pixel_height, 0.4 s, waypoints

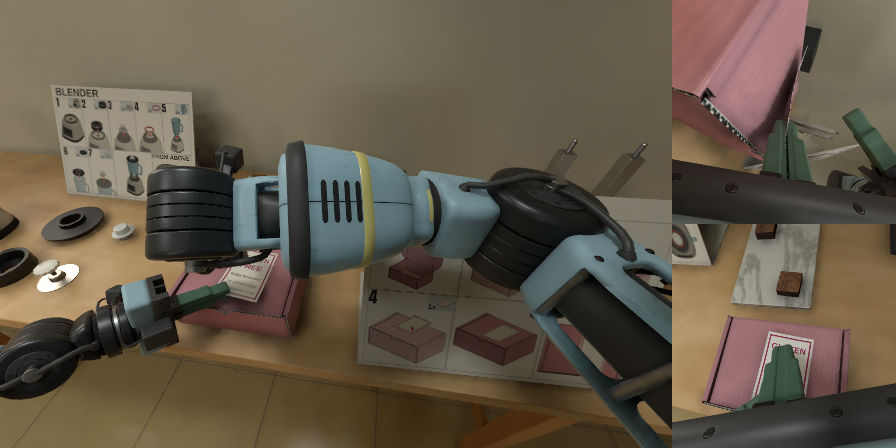R -149 307 299, -14 76 63, 98 0 22, 0. L -193 382 247, 77 25 58, 20 -97 14, 0. Base. Head 0 43. Camera 478, 0 68 73, 100 0 0

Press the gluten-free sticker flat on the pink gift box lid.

R249243141 L224291091500498500499 B500500500 E499500
